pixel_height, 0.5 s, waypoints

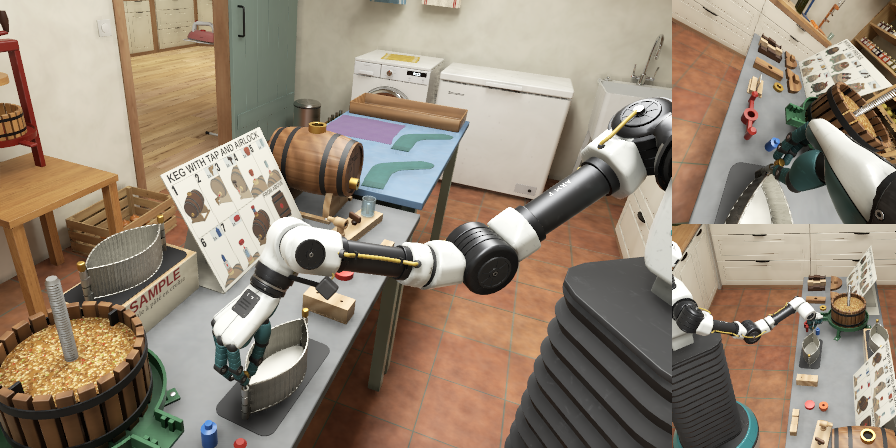R -101 575 550, 1 100 -3, -70 -1 -71, 6, tips 15 36 124, 25 56 126, 6 57 125, -10 41 61, -22 40 56. Base. Camera 683, 4 48 88, 100 -8 0

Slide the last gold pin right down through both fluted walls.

R245379089500500500503t500497500i500502500m500502500r500500500l500500500 B500500500
